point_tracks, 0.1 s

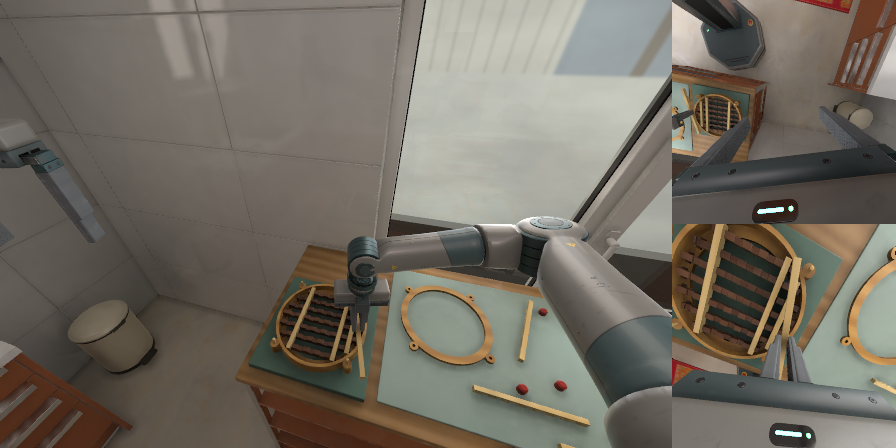R 61 280 678, 0 81 59, 100 -1 1, 11. L -453 16 385, 0 81 59, -100 4 -6, 128. Base. Camera 741, 0 -81 -59
0: (359.5, 297.1, 0.607)
1: (351.5, 324.7, 0.678)
2: (362.7, 324.5, 0.678)
10: (-19.5, 160.0, 0.314)
11: (-5.5, 235.5, 0.381)
12: (95.4, 231.5, 0.389)
base: (0.000, 0.000, 0.000)

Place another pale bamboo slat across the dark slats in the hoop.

0: (336.6, 286.1, 0.627)
1: (332.8, 313.3, 0.699)
2: (339.7, 314.5, 0.696)
10: (-19.6, 160.0, 0.314)
11: (-5.5, 235.5, 0.381)
12: (95.3, 231.5, 0.389)
